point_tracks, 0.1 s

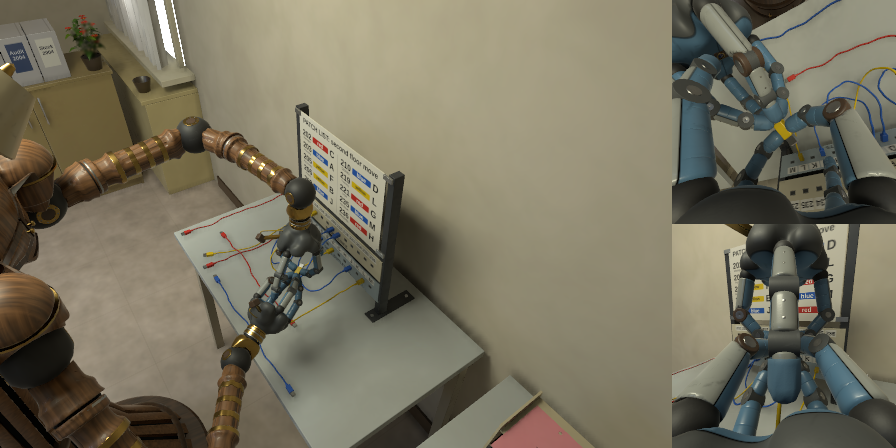R -126 161 1376, 51 -75 41, 70 65 30, 3, tips 0 -10 177, 11 0 177, 0 13 177, -12 0 177. L -111 145 1392, -6 80 59, -84 -36 40, 11, tips 0 15 162, 116 0 177, -1 -15 162, -116 0 177. Base. Camera 2049, 2 -76 -65
0: (269.2, 311.0, 1.326)
1: (289.5, 275.0, 1.372)
2: (295.2, 279.7, 1.379)
3: (0.000, -0.010, 0.177)
4: (0.011, 0.000, 0.177)
5: (0.000, 0.013, 0.177)
6: (-0.012, 0.000, 0.177)
10: (298.4, 240.1, 1.320)
11: (293.6, 269.3, 1.398)
12: (302.1, 273.4, 1.385)
13: (0.000, 0.015, 0.162)
14: (0.116, 0.000, 0.177)
15: (-0.001, -0.015, 0.162)
16: (-0.116, 0.000, 0.177)
base: (0.000, 0.000, 0.000)

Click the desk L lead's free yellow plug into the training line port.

0: (269.3, 310.9, 1.326)
1: (289.9, 275.1, 1.372)
2: (294.8, 279.2, 1.378)
3: (0.000, -0.002, 0.172)
4: (-0.004, 0.000, 0.168)
5: (0.000, -0.001, 0.169)
6: (0.003, 0.000, 0.168)
10: (299.2, 239.2, 1.322)
11: (293.0, 268.9, 1.397)
12: (302.3, 273.5, 1.384)
13: (0.000, 0.017, 0.162)
15: (-0.001, -0.017, 0.162)
